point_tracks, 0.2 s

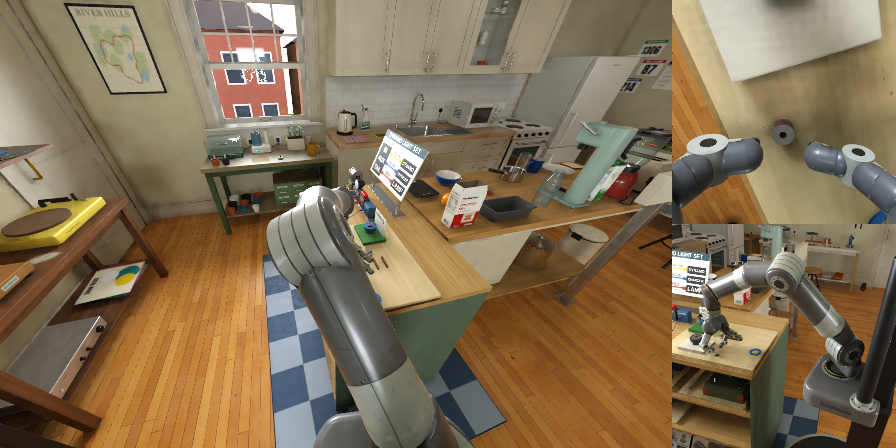R 6 158 857, 0 81 59, 100 6 -7, 29, tips 0 -27 158, 30 122 159, 0 25 160, -30 125 157. Base. Camera 683, 0 -81 -59
0: (336.8, 240.3, 0.787)
1: (330.3, 263.8, 0.859)
2: (343.0, 264.7, 0.855)
3: (0.000, -0.027, 0.158)
4: (0.030, 0.122, 0.159)
5: (0.000, 0.025, 0.160)
6: (-0.030, 0.125, 0.157)
base: (0.000, 0.000, 0.000)

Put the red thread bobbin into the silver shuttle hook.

0: (336.8, 241.4, 0.791)
1: (331.6, 264.8, 0.863)
2: (341.7, 265.5, 0.860)
3: (0.000, -0.022, 0.158)
4: (0.030, 0.125, 0.156)
5: (0.000, 0.020, 0.160)
